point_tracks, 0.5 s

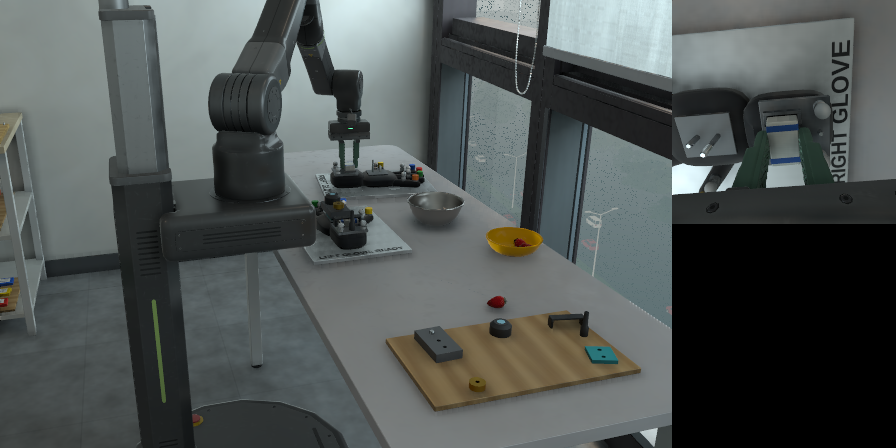R 37 -171 2039, 1 94 35, -99 6 -14, 26. Base. Camera 637, 0 -94 -35
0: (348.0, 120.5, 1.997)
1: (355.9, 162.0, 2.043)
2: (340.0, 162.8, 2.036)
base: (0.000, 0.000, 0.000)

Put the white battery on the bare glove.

0: (347.8, 122.5, 1.999)
1: (358.4, 163.8, 2.046)
2: (337.2, 164.8, 2.037)
